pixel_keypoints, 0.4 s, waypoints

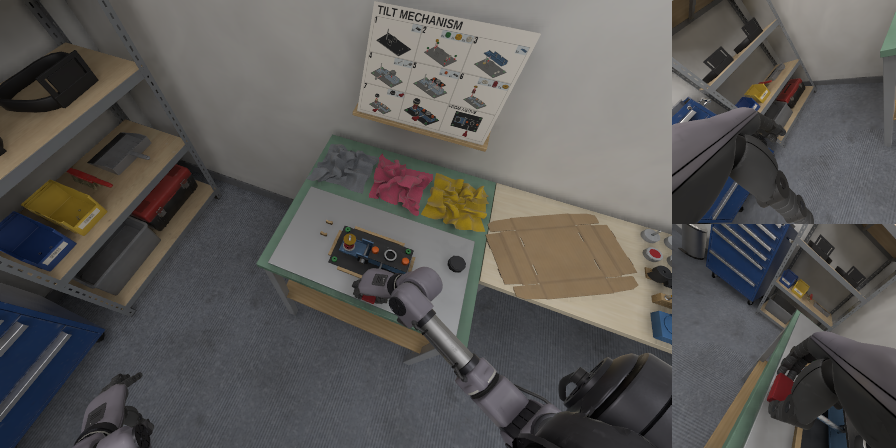R 97 217 854, 0 50 87, -92 -34 19, 34, tips 14 23 124, 23 71 125, 5 72 125, -12 42 56, -28 40 52. L -447 408 664, 0 50 87, 58 71 -41, 96, tips 15 12 123, 26 -105 124, 5 -106 125, -16 -106 122, -40 -102 103. Base. Head -36 60. Camera 1668, 0 -50 -87

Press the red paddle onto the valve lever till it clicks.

R537583506539606507527599503t508549476i498473491m500474489r500501500l500501499 L269767500 B500500500 E500500
